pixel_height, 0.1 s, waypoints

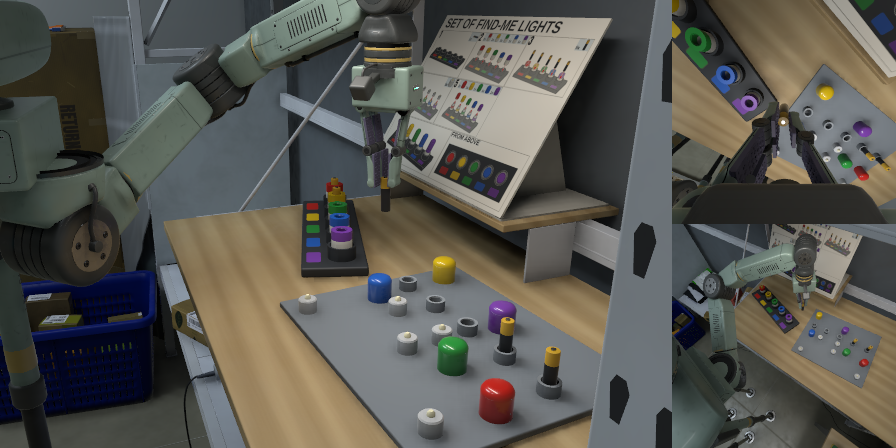R 69 222 853, 1 100 0, 86 -1 -52, 11. Base. Camera 376, 0 33 94, 100 1 0

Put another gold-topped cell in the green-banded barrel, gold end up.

R361154163500500501496 B500500500
